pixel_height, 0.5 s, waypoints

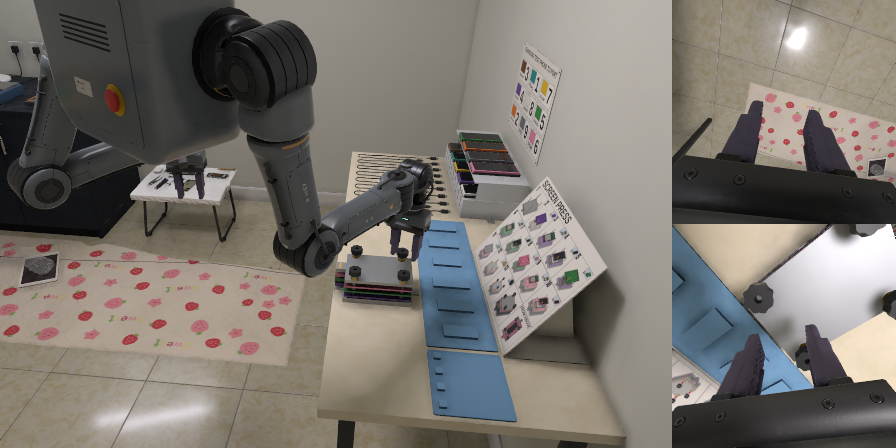R 196 699 1038, 0 100 0, -87 0 50, 45. L -370 640 1204, 2 100 0, -100 2 -2, 44. Base. Camera 828, 2 52 86, 100 -3 0

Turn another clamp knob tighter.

R404247130501381501500 L190192188
